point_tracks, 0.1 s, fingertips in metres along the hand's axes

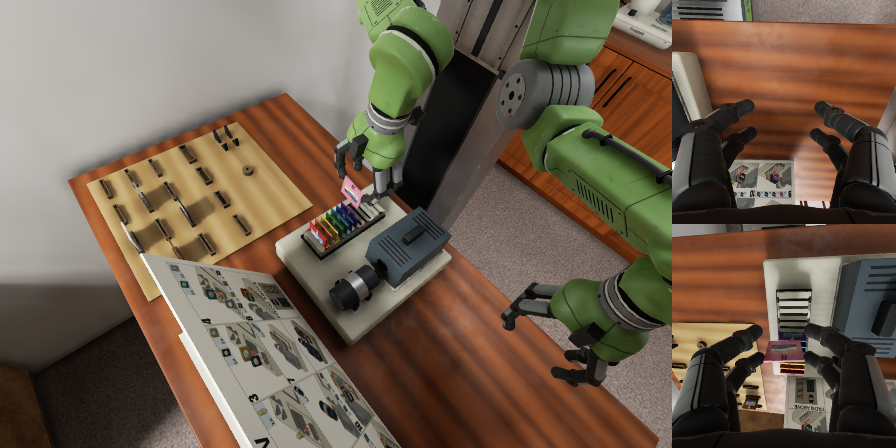R 47 -78 601, -15 47 87, 61 74 -29, 46, tips 19 -31 147, 18 31 147, -18 31 146, -18 -32 147. L 301 169 484, -8 54 84, 62 68 -38, 67, tips 18 41 146, 18 -41 146, -18 -41 146, -18 41 146. Base. Camera 623, 8 -54 -83
0: (378.8, 133.8, 0.497)
1: (349.7, 167.8, 0.610)
2: (372.7, 193.0, 0.592)
3 thumb: (0.019, -0.031, 0.147)
4 index: (0.018, 0.031, 0.147)
5 middle: (-0.018, 0.031, 0.146)
6 ring: (-0.018, -0.032, 0.147)
10: (602.6, 312.7, 0.383)
11: (566.9, 363.4, 0.467)
12: (515.9, 315.0, 0.500)
13 thumb: (0.018, 0.041, 0.146)
14 index: (0.018, -0.041, 0.146)
15 middle: (-0.018, -0.041, 0.146)
16 ring: (-0.018, 0.041, 0.146)
base: (0.000, 0.000, 0.000)

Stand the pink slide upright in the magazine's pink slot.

0: (383.9, 143.8, 0.509)
1: (355.1, 175.3, 0.624)
2: (377.9, 200.2, 0.604)
5 middle: (-0.018, 0.028, 0.146)
6 ring: (-0.018, -0.029, 0.146)
10: (602.7, 312.8, 0.383)
11: (567.0, 363.6, 0.467)
12: (515.9, 315.0, 0.500)
13 thumb: (0.018, 0.042, 0.146)
14 index: (0.018, -0.042, 0.146)
15 middle: (-0.018, -0.042, 0.146)
16 ring: (-0.018, 0.042, 0.146)
